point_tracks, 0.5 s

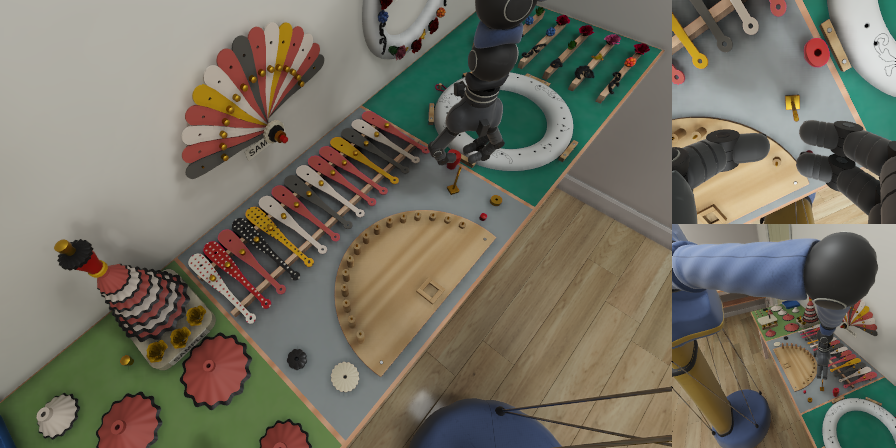R 289 -152 865, 7 51 86, 98 -21 4, 23, tips 0 -24 159, 15 22 160, -15 22 160. Base. Camera 1590, -8 -51 -86
0: (471.5, 118.9, 0.762)
1: (450.2, 159.4, 0.864)
2: (467.9, 155.6, 0.865)
3: (0.000, -0.024, 0.159)
4: (0.015, 0.022, 0.160)
5: (-0.015, 0.022, 0.160)
base: (0.000, 0.000, 0.000)

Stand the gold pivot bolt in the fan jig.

0: (476.9, 119.4, 0.795)
1: (455.8, 158.5, 0.896)
2: (472.5, 154.0, 0.900)
3: (0.000, -0.023, 0.158)
